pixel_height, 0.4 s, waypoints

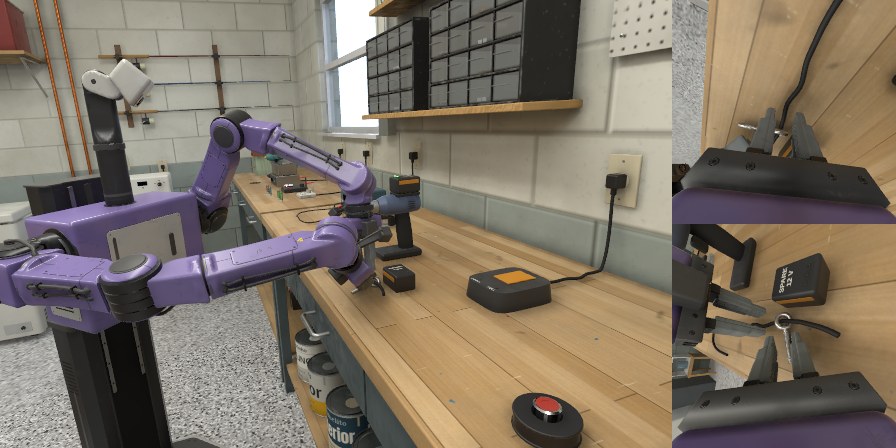R 40 344 847, 27 64 72, 55 51 -66, 22. L 49 348 926, 4 99 -13, 84 4 55, 26. Camera 383, -1 25 97, 100 6 0

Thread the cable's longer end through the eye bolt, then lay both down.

R355257101501500501500 L353238100
